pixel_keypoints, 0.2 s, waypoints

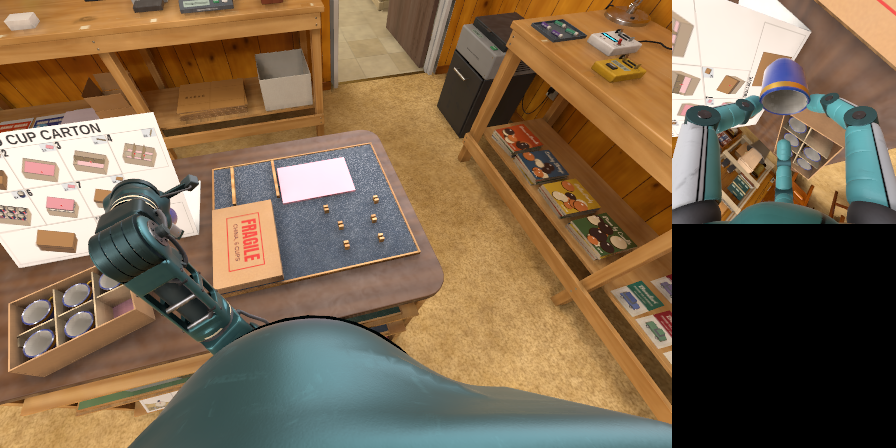R -367 2 568, -46 18 87, 16 98 -12, 60, tips 0 -35 153, 31 18 154, -38 22 152. Base. Camera 658, 0 -55 -83

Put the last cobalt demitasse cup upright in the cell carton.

R288486474295495475300544467t500506498i493496498m500500501 B500500500
